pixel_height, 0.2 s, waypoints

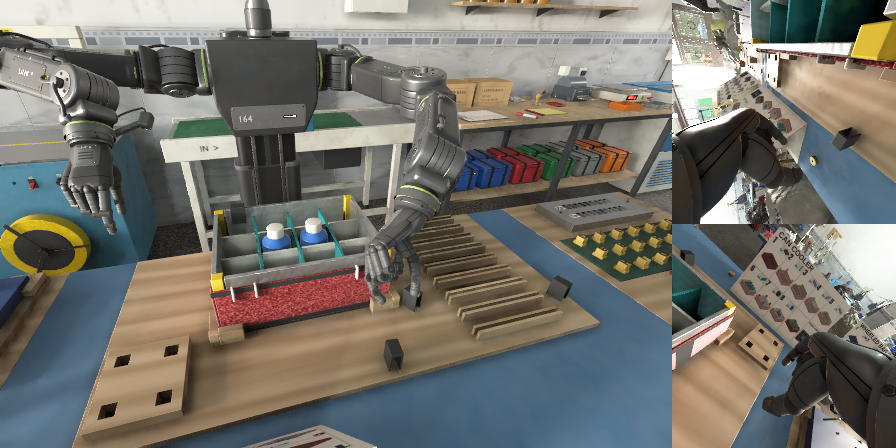R -354 277 461, 0 100 0, 28 0 -96, 32, tips 13 8 104, 13 70 105, 5 37 62, -8 34 55, -18 33 50. L 92 327 346, 22 75 -63, 97 -13 18, 22, tips 13 -15 104, 13 -64 105, 5 -36 63, -8 -34 55, -18 -33 50. Base. Camera 482, 1 52 85, 100 -1 0

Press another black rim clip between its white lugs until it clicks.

R115217206500500500500t499500500i500500500m500500500r500500500l500500500 L398308128499501499501t500500500i500500500m500500500r500500500l499500499 B500500500
